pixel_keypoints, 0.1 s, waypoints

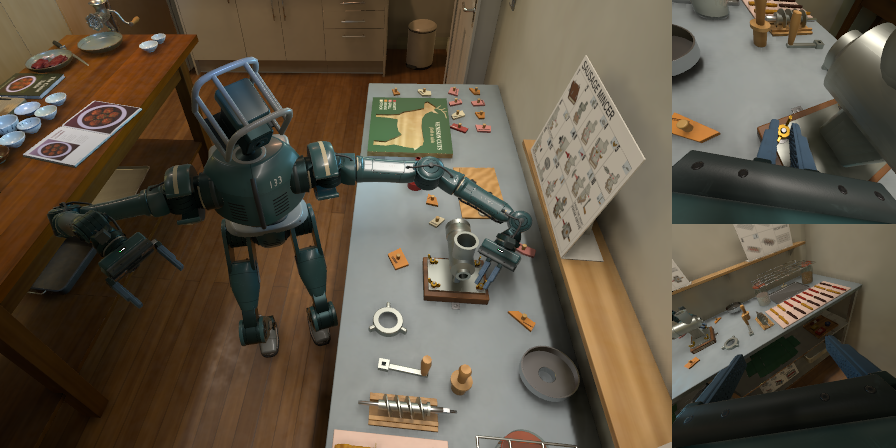R -404 135 971, 78 62 -8, -55 63 -55, 110. L 431 174 1257, -50 86 5, -75 -46 48, 16. Base. Camera 1118, -5 -69 -73

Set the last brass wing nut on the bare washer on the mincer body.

R284538500 L665534500640583498649590502 B500500500
